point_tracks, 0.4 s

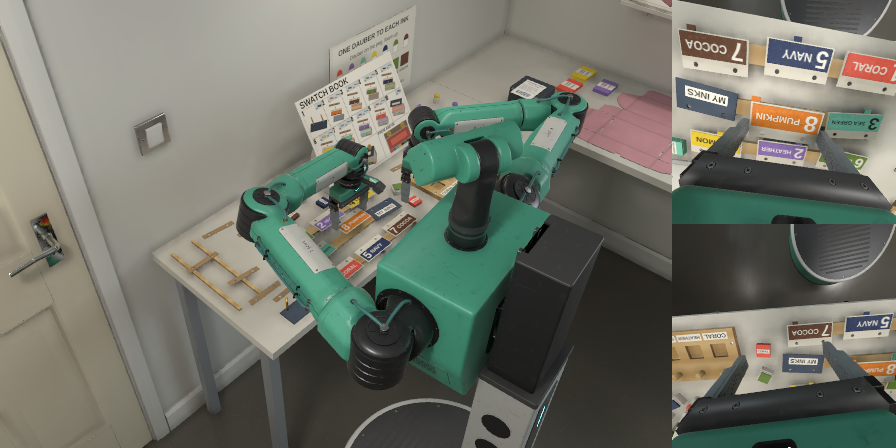R 225 -103 1795, 0 74 68, -61 54 -58, 110. L 37 -23 1781, 0 73 68, -70 49 -52, 99. Base. Camera 2055, 0 -74 -68
0: (419.8, 150.9, 1.714)
1: (428.3, 174.4, 1.833)
2: (403.3, 198.0, 1.757)
10: (348.7, 181.0, 1.699)
11: (333.1, 225.4, 1.750)
12: (363.0, 204.4, 1.812)
base: (0.000, 0.000, 0.000)

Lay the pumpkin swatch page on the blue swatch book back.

0: (419.7, 150.9, 1.713)
1: (428.2, 174.4, 1.833)
2: (403.2, 198.1, 1.757)
10: (337.9, 191.4, 1.621)
11: (322.6, 237.5, 1.672)
12: (353.3, 215.3, 1.733)
